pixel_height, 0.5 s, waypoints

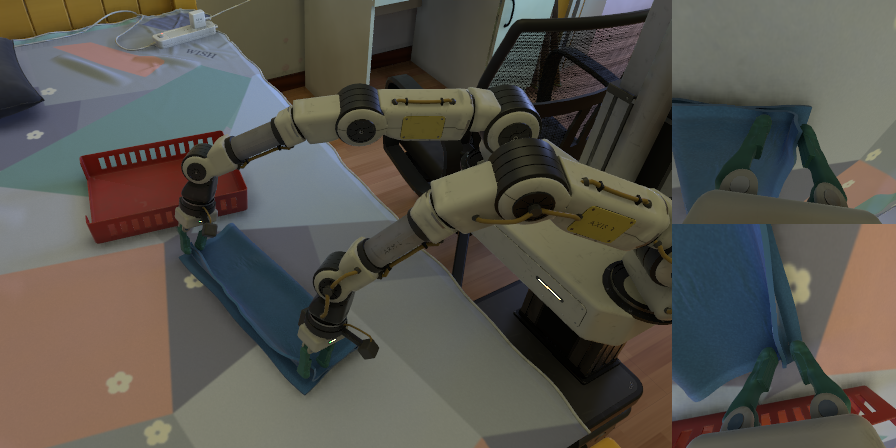R -274 839 831, -19 97 -17, -73 -26 -64, 15. L -14 839 549, -18 97 -18, -72 -25 -64, 28. Camera 874, 2 68 73, 100 -3 0

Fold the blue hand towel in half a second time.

R193237059500500500543 L318352070500500500516
